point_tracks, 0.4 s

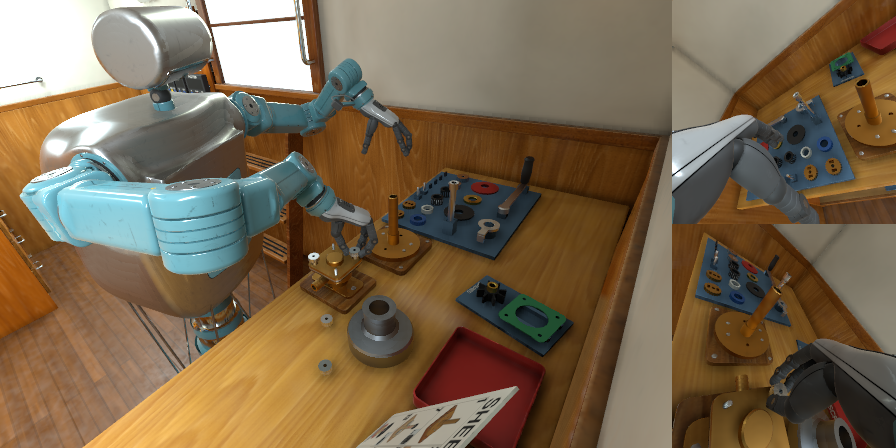R 41 56 755, 9 84 53, 99 -11 1, 13, tips 17 30 124, 27 56 125, 5 60 125. L 137 -204 959, 9 84 53, -94 -9 31, 96, tips 15 12 123, 21 -106 124, 4 -106 125. Base. Camera 1397, -9 -84 -54
0: (350.2, 200.5, 0.691)
1: (346.3, 249.5, 0.754)
2: (361.3, 247.8, 0.755)
3: (0.017, 0.030, 0.124)
4: (0.027, 0.056, 0.125)
5: (0.005, 0.060, 0.125)
10: (383.3, 105.7, 0.895)
11: (363.9, 149.2, 0.977)
12: (405.1, 150.3, 0.941)
13: (0.015, 0.012, 0.123)
14: (0.021, -0.106, 0.124)
15: (0.004, -0.106, 0.125)
base: (0.000, 0.000, 0.000)

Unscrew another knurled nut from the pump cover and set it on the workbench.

0: (349.7, 201.2, 0.690)
1: (350.2, 251.5, 0.748)
2: (356.3, 247.1, 0.760)
3: (0.018, 0.058, 0.112)
4: (0.020, 0.039, 0.117)
5: (0.005, 0.048, 0.119)
10: (383.3, 105.8, 0.895)
11: (363.9, 149.3, 0.977)
12: (405.2, 150.4, 0.941)
